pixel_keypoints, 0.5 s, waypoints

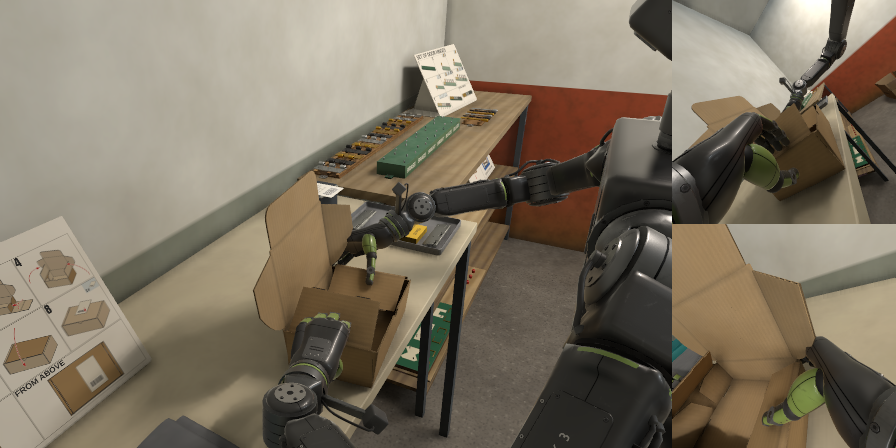R 19 105 1054, -30 82 -49, -92 -12 38, 91, tips 14 -6 124, 21 100 125, 4 100 126, -12 100 122, -28 100 105. L 2 208 833, 11 35 93, -21 93 -32, 36, tips 15 -20 125, 21 -71 125, 4 -70 125, -12 -71 122, -27 -74 109. Base. Camera 638, -2 -90 -44

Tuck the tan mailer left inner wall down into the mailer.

R525505502533584504486571501t489502499i500500500m499500500r500500500l500500500 L504646554504703533511664538t500492500i500500500m500502500r500510500l500510500 B500500500
